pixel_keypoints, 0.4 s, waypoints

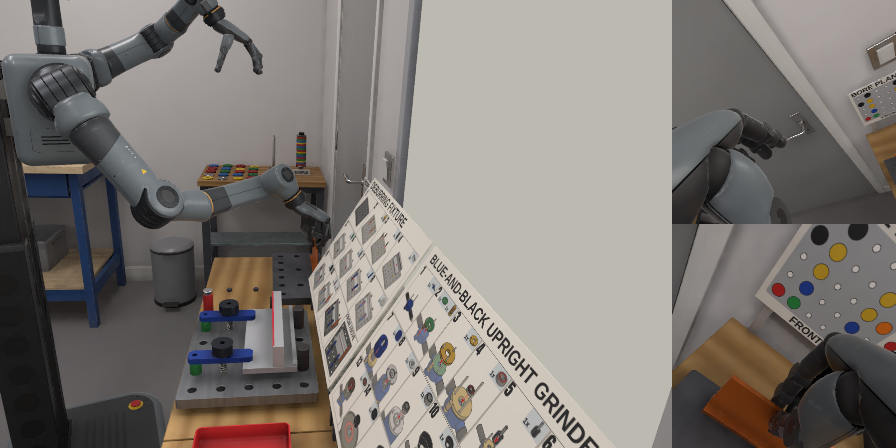R -61 55 1380, -4 95 32, 99 -1 13, 0, tips 17 39 123, 24 53 124, 6 54 124, -13 40 62. L -281 -448 1362, -5 95 32, -91 10 -41, 96, tips 17 13 122, 29 -106 123, 6 -107 125, -18 -107 121. Base. Camera 1412, 4 -95 -32

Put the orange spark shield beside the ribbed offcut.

R479449483474510483484509484t505529485i499484492m500485492r500500496 L402201500
